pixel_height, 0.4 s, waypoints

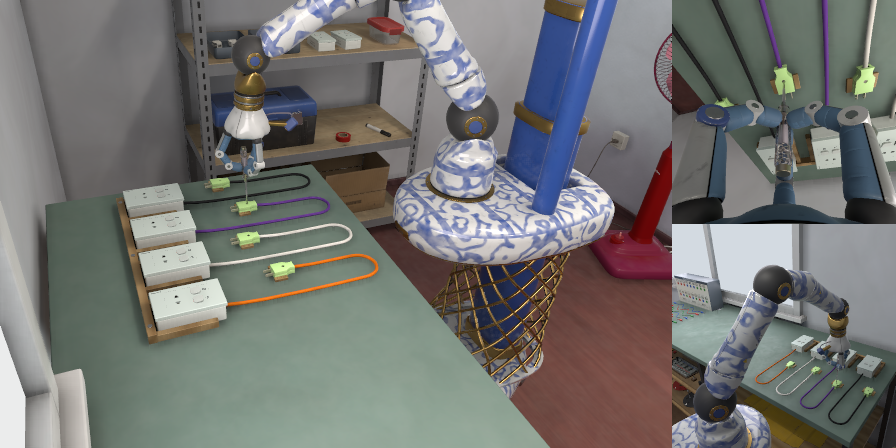R -166 588 1108, -8 100 0, -37 -3 -93, 7, tips 0 -11 131, 9 7 131, -11 7 131. Base. Camera 686, 3 54 84, 100 -5 0

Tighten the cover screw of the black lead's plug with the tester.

R244172093500499499493t499510493i484494489m523488475 B500500500
